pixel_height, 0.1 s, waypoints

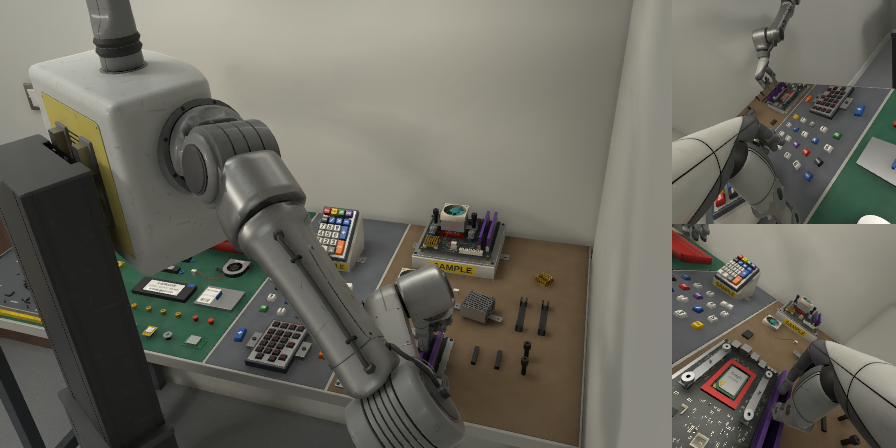R 115 812 925, -4 100 4, 35 -3 94, 5, tips 16 35 134, 17 65 135, 6 47 80, -11 44 71. L -214 747 1274, 0 100 0, -76 0 65, 104, tips 9 10 133, 25 -112 135, 7 -113 135, -11 -113 131. Base. Camera 880, -4 51 86, 100 7 0

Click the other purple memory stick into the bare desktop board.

R426337072499501500501t501501500i499500500m501500499r499500500 L267226133500500500500 B500500500
